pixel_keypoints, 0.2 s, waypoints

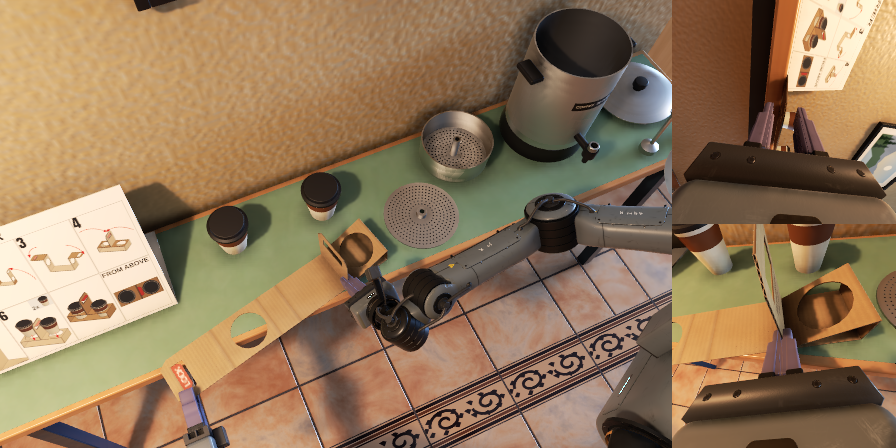R 26 125 1233, -48 -32 82, 79 -56 25, 1. L -291 346 1151, -39 -81 43, -1 -47 -89, 30. Base. Camera 1177, -1 -47 -88

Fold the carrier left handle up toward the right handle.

R541622502508589503514584502 L371845500353756512355759489 B500500500
